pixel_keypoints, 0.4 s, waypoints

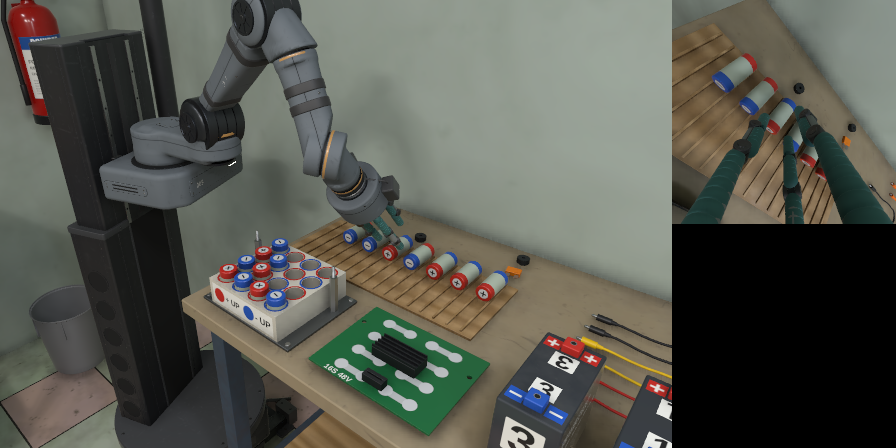R 113 19 1040, 44 44 78, 50 -85 20, 47. Base. Camera 563, 0 -89 -46

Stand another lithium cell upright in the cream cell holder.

R533492521547551520562511520 B500500500
